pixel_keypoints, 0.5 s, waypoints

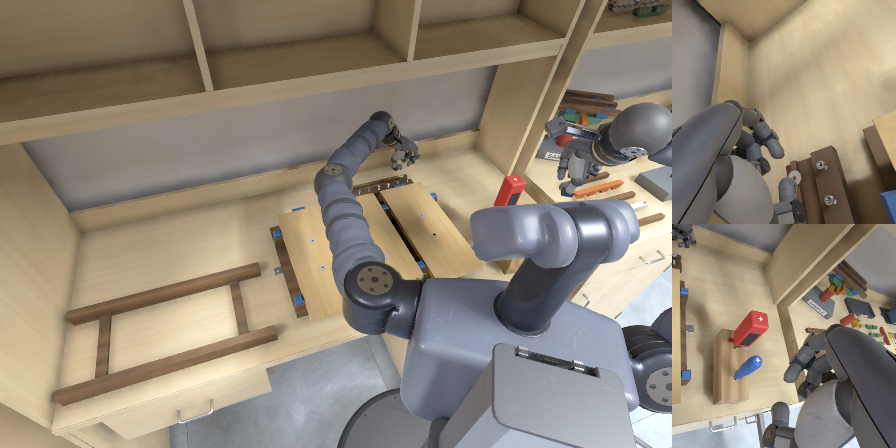R 443 -74 750, -1 69 73, 28 -70 66, 10, tips 18 29 106, 18 65 108, 6 43 74, -10 40 66, -22 39 59. L 227 -188 1284, 0 70 72, -85 38 -37, 10, tips 18 -29 106, 18 -65 108, 6 -43 74, -10 -40 66, -22 -39 59. Base. Camera 1624, 1 -69 -72

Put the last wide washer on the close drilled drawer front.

R752364500723448502722436497t500500500i500500500m500500500r500500500l501500499 L568375530559422526567415530t500500500i499500500m500500500r500499499l500500500 B500500500
